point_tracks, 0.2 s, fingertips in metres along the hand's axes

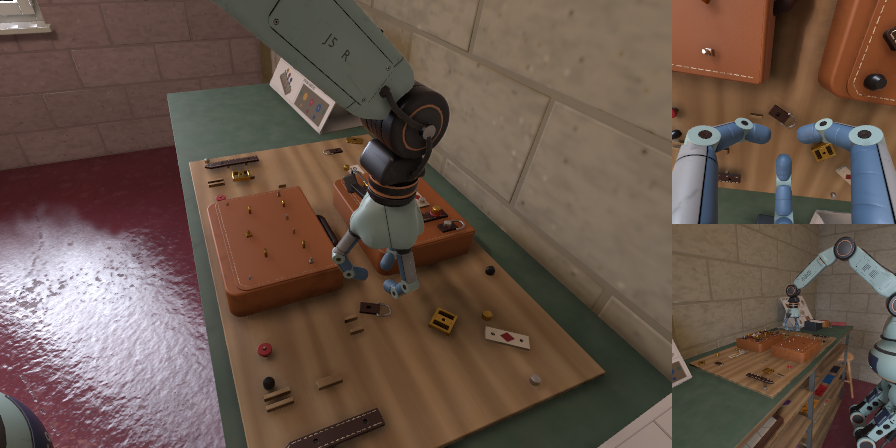R 63 80 578, -3 78 62, 100 2 3, 32, tips 0 -24 132, 21 12 133, -21 12 132. Base. Camera 503, 3 -78 -63
0: (387.4, 211.7, 0.504)
1: (360.2, 277.0, 0.577)
2: (395.5, 277.7, 0.579)
3 thumb: (0.000, -0.024, 0.132)
4 index: (0.021, 0.012, 0.133)
5 middle: (-0.021, 0.012, 0.132)
base: (0.000, 0.000, 0.000)

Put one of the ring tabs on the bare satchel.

0: (383.4, 217.3, 0.510)
1: (357.4, 279.6, 0.586)
2: (392.8, 283.0, 0.583)
3 thumb: (0.000, -0.024, 0.133)
5 middle: (-0.021, 0.012, 0.133)
